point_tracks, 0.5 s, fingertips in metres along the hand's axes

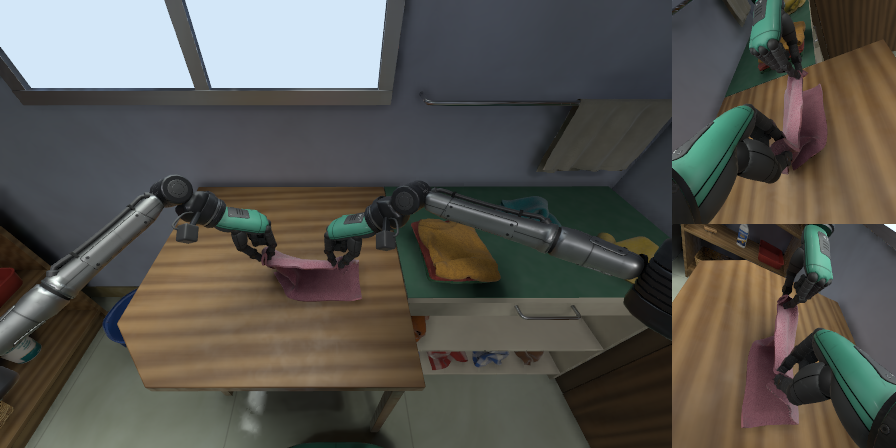R 8 85 587, -10 78 62, -93 -29 22, 0, tips 15 43 122, 16 57 125, 7 45 63, -10 43 56, -22 42 51. L -164 73 597, 9 78 62, -92 30 -25, 0, tips 14 -44 121, 17 -60 124, 7 -45 63, -10 -43 56, -22 -41 51. Base. Head 0 41. Camera 1376, 0 -71 -70
0: (345.0, 218.5, 0.513)
1: (342.8, 263.4, 0.585)
2: (334.2, 260.5, 0.589)
3 thumb: (0.015, 0.043, 0.122)
4 index: (0.016, 0.057, 0.125)
5 middle: (0.007, 0.045, 0.063)
6 ring: (-0.010, 0.043, 0.056)
7 little: (-0.022, 0.042, 0.051)
10: (245.1, 212.7, 0.522)
11: (256.5, 257.5, 0.594)
12: (265.4, 254.5, 0.599)
13 thumb: (0.014, -0.044, 0.121)
14 index: (0.017, -0.060, 0.124)
15 middle: (0.007, -0.045, 0.063)
16 ring: (-0.010, -0.043, 0.056)
17 little: (-0.022, -0.041, 0.051)
base: (0.000, 0.000, 0.000)
head: (0.000, 0.722)

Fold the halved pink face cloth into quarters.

0: (354.9, 185.8, 0.507)
1: (345.2, 237.2, 0.572)
2: (337.7, 232.6, 0.579)
3 thumb: (0.020, 0.071, 0.107)
4 index: (0.023, 0.022, 0.106)
5 middle: (0.006, 0.045, 0.063)
6 ring: (-0.011, 0.043, 0.056)
10: (234.7, 182.5, 0.513)
11: (253.5, 233.6, 0.578)
12: (261.7, 229.0, 0.586)
13 thumb: (0.019, -0.069, 0.107)
14 index: (0.022, -0.029, 0.108)
16 ring: (-0.010, -0.043, 0.055)
17 little: (-0.021, -0.041, 0.051)
